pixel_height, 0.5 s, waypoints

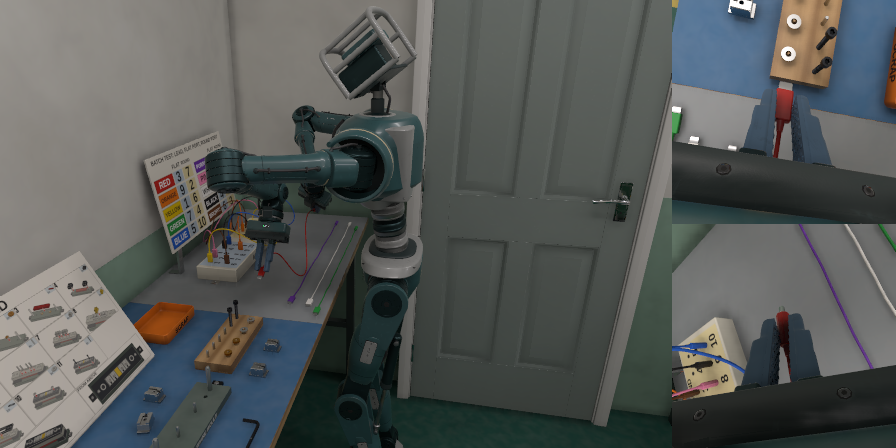R -75 566 1651, -1 73 68, 84 38 -39, 10. L -199 565 1167, -13 83 -54, -97 -1 22, 15. Base. Camera 711, 0 36 93, 100 0 0

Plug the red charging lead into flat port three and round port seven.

R285191203459529556490 L240231197544500490485 B500500500
